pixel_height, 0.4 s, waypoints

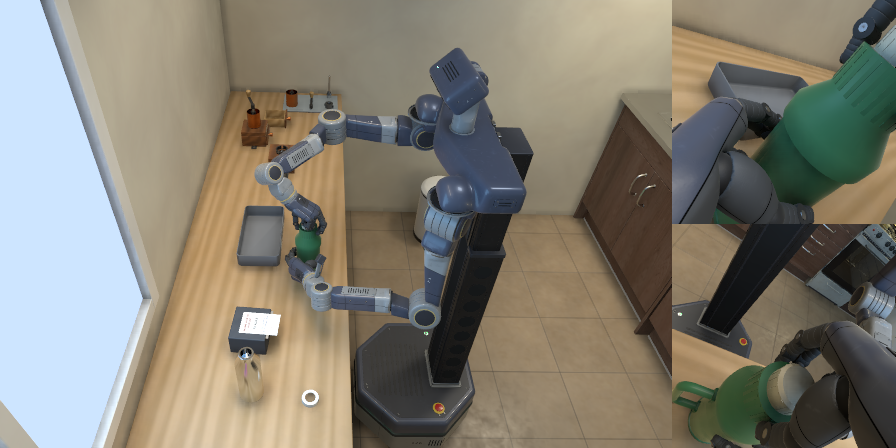R -52 1122 1205, 0 100 0, 98 -1 -20, 53, tips 16 12 125, 24 80 125, 6 80 125, -10 42 56, -22 42 51. L -53 1238 1197, 27 34 90, 96 0 -29, 71, tips 15 -6 124, 24 -92 125, 5 -91 125, -10 -43 56, -22 -42 50. Base. Camera 1346, 2 67 74, 100 -3 0

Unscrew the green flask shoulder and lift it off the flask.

R307227224505570508519t499488499i500510500m500510500r500499504l500499504 L307254108500500500485t504457490i499523499m499521497r500500500l501501501 B500500500
